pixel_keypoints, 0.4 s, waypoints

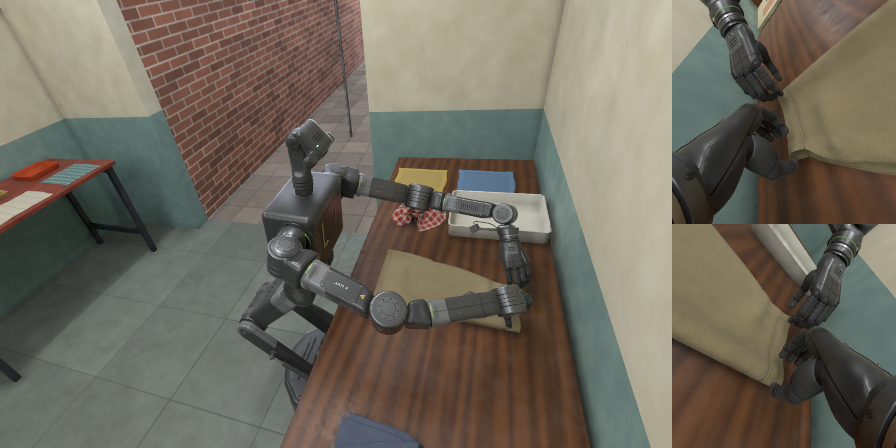R 527 279 1097, 32 78 54, 43 -63 65, 43, tips 15 18 125, 21 75 126, 4 75 125, -12 76 122, -28 78 110. L 581 187 1211, 29 83 48, 18 -54 82, 42, tips 15 -18 124, 21 -75 125, 4 -75 125, -13 -76 122, -27 -78 109. Base. Camera 986, -13 -80 -58

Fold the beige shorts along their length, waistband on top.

R668610518670659522671637516t500500500i500500500m500500500r500500500l500500500 L668551521668583521673603514t500500500i500500500m500500500r500500500l500500500 B500500500
